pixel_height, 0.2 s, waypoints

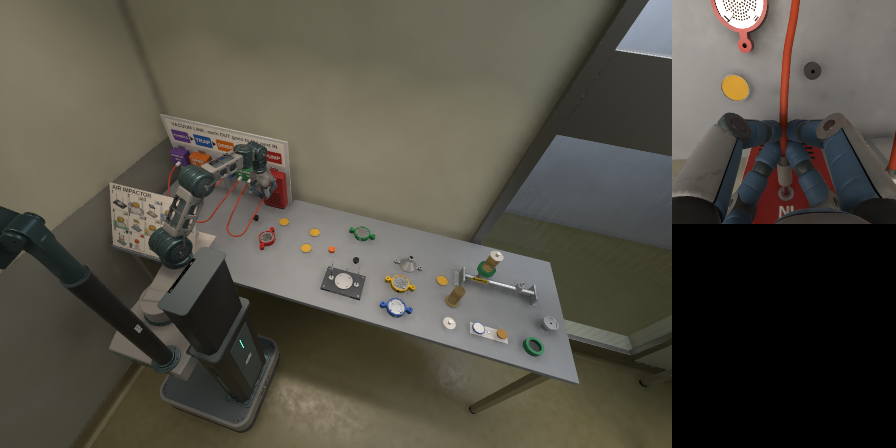R -284 1020 1087, 2 100 7, -45 -5 89, 8, tips 0 -14 157, 15 0 158, 0 13 157, -15 0 157. Base. Camera 1183, 5 75 67, 100 -6 0

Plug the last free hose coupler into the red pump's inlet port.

R265193163500500500492t500522486i465500476m500469478r532500479 B500500500
